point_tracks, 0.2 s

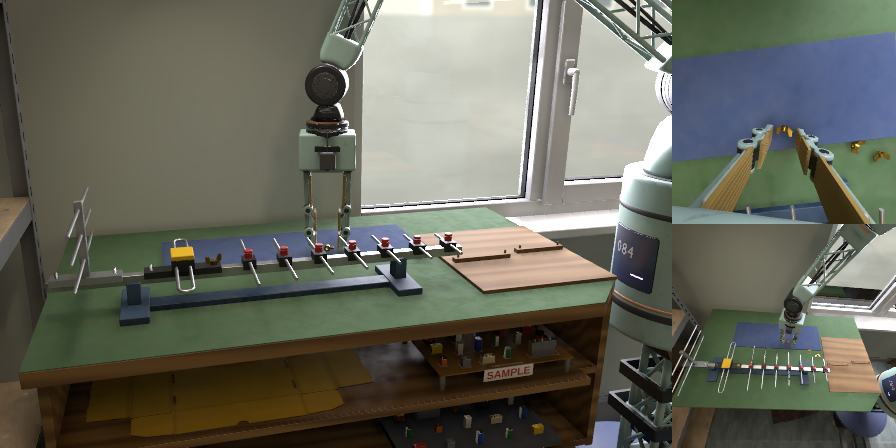R -19 35 1438, 0 96 29, 100 0 2, 45. Base. Camera 1293, 0 -96 -29
0: (326.3, 185.9, 1.403)
1: (311.6, 238.6, 1.438)
2: (340.9, 238.6, 1.439)
base: (0.000, 0.000, 0.000)

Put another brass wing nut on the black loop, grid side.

0: (326.5, 188.3, 1.405)
1: (311.6, 240.9, 1.439)
2: (340.9, 240.9, 1.440)
